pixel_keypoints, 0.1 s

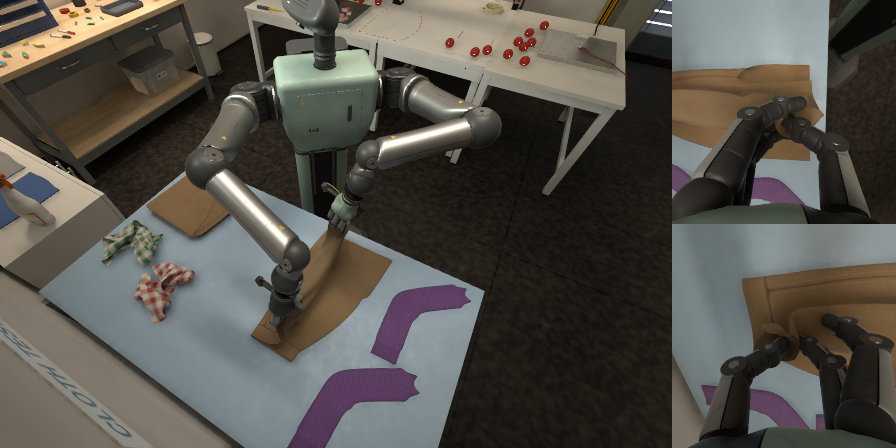R -160 271 942, -19 61 77, 47 -64 61, 0, tips 0 -1 140, 23 49 147, 0 13 150, -23 48 147. L 5 -8 1045, -26 46 85, 59 -62 52, 0, tips 0 5 141, 23 14 139, 0 -11 149, -23 -1 146. Base. Camera 1824, 0 -60 -80

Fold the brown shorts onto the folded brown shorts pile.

R440599489436630491440621491t500516489i500500500m500474488r500501500 L507459485497483487494489487t500481488i500500500m500524489r500512493 B500500500
